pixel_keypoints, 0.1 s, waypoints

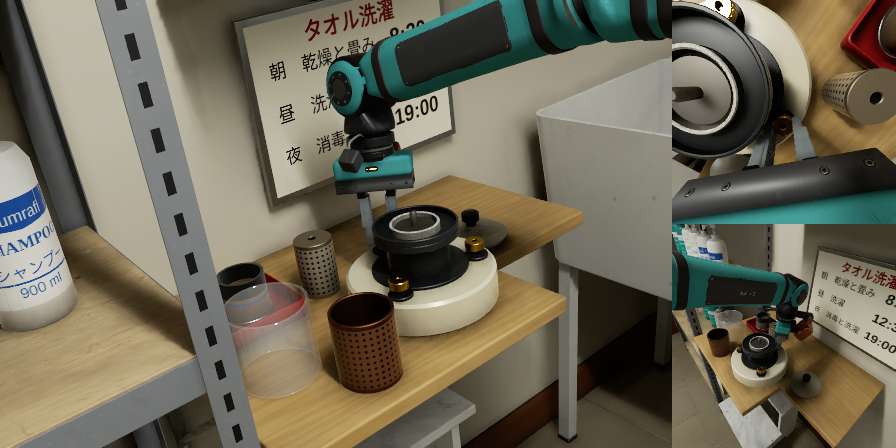R 68 17 1048, 13 95 27, -98 9 19, 23. Camera 518, -16 -90 -40

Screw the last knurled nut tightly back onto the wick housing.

R530399502560510508527522495
